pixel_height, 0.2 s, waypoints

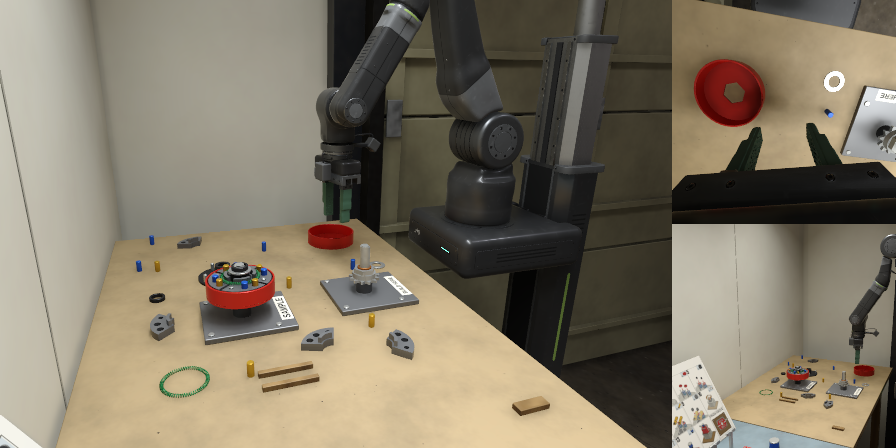R 4 295 981, 0 100 -1, 54 -1 -84, 54. Base. Camera 395, 0 31 95, 100 -1 0

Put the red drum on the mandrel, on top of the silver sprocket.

R329211088501503500500 B500500500
